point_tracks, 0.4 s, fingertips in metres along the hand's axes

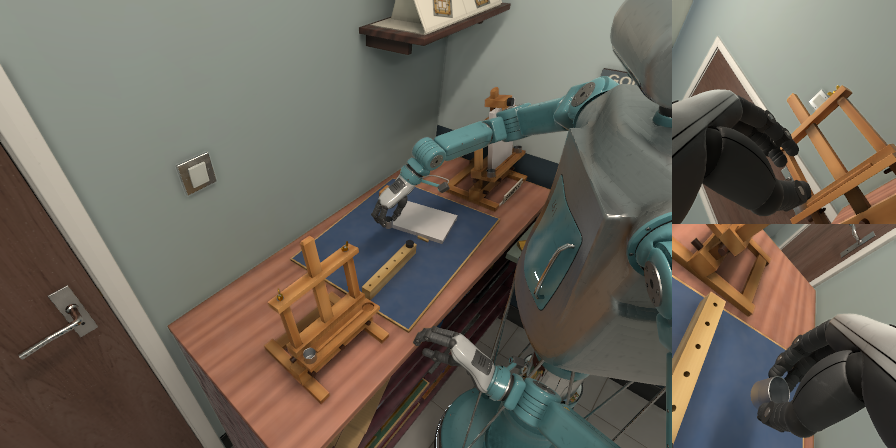R 153 -14 1149, -4 66 75, -89 32 -33, 22, tips 15 29 125, 24 66 125, 6 65 125. L 187 256 828, -74 8 67, 45 79 41, 26, tips 15 -26 124, 24 -67 125, 6 -67 126. Base. Camera 1696, -6 -77 -64
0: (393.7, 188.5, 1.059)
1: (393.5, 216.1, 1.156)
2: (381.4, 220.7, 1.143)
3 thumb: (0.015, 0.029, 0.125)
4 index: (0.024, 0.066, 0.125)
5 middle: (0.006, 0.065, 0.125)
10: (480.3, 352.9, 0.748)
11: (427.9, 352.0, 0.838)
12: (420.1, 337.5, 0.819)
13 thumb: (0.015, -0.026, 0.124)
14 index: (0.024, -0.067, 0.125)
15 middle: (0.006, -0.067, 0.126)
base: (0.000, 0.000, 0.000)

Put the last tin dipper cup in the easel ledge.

0: (403.3, 200.4, 0.973)
1: (397.9, 231.1, 1.065)
2: (391.3, 235.9, 1.051)
3 thumb: (0.016, 0.036, 0.123)
4 index: (0.023, 0.063, 0.124)
5 middle: (0.006, 0.060, 0.124)
